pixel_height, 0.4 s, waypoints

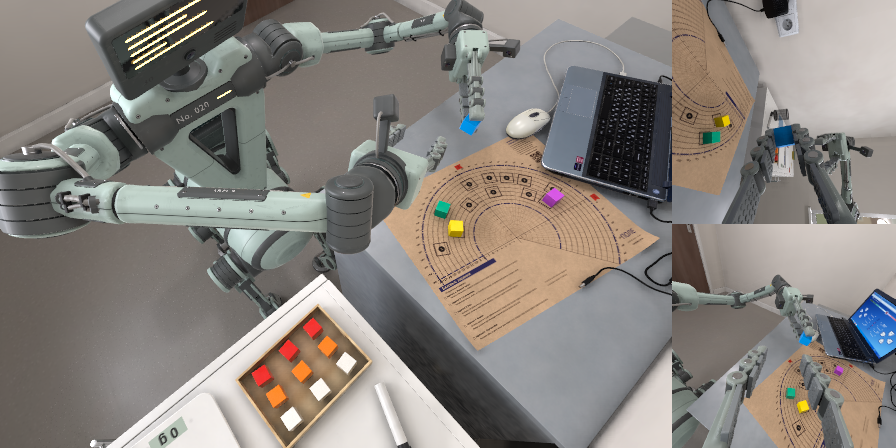R 88 410 377, 41 46 79, 88 2 -47, 50. L 205 472 484, -7 16 -98, 6 -98 -16, 24. Camera 663, -7 86 50, 100 8 0

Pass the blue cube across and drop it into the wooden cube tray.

R436124248525522502501 L462104218477498523476
